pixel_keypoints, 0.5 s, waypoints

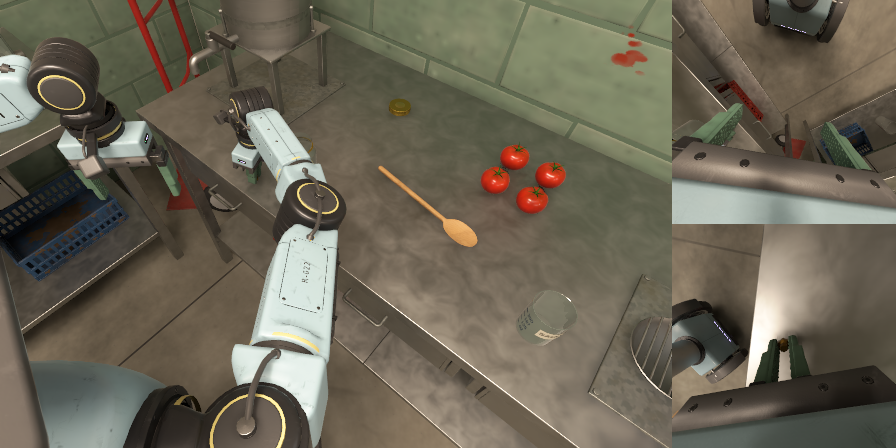R -197 -118 916, -15 53 83, 30 -78 55, 14. L -329 -58 634, 1 59 81, -100 6 -3, 110. Camera 688, -1 -59 -81

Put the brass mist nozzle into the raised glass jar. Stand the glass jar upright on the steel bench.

R417369495413435490422412501 L267363499
